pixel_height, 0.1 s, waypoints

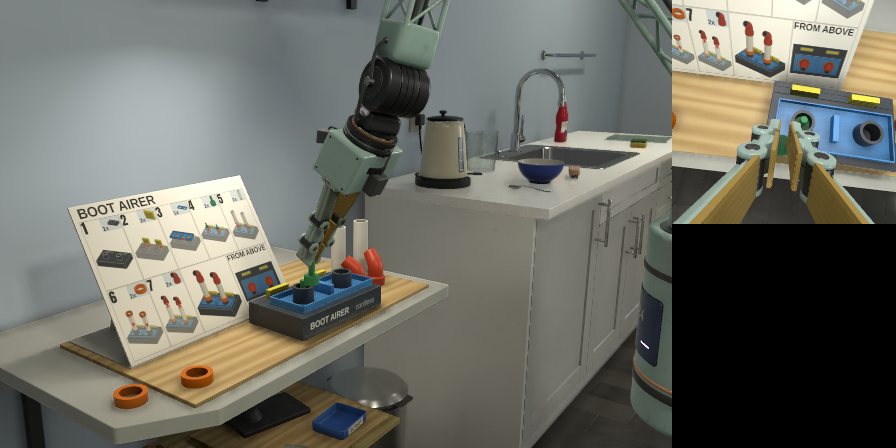R -45 340 1190, -40 87 29, 62 2 79, 10. Base. Camera 518, 0 24 97, 100 0 0

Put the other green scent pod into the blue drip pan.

R328237188502509499497 B500500500
